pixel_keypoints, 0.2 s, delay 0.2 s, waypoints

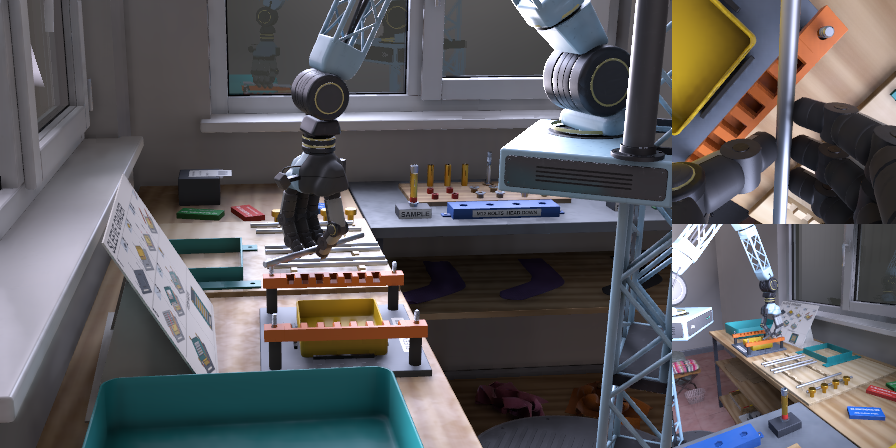R -36 37 1670, -3 95 31, -71 -24 67, 6, tips 0 -16 175, 30 13 178, 0 13 178, -30 14 178. Base. Camera 627, 0 -96 -28

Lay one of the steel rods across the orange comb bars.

R476440482479537483471534479t500517493i500490496m500490496r500490496 B500500501
